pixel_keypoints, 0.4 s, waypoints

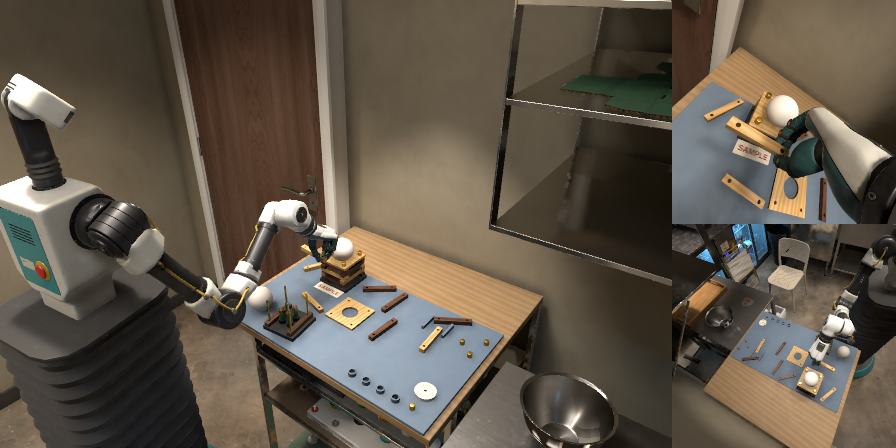R -42 98 1536, 5 86 50, 75 -36 56, 12, tips 14 33 125, 24 59 125, 6 60 126, -10 43 56, -22 41 51. Base. Camera 983, -5 -87 -48

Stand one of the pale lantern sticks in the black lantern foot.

R484496500483548502488545498t501511497i499494498m500494498r500500500l501500500 B501520463
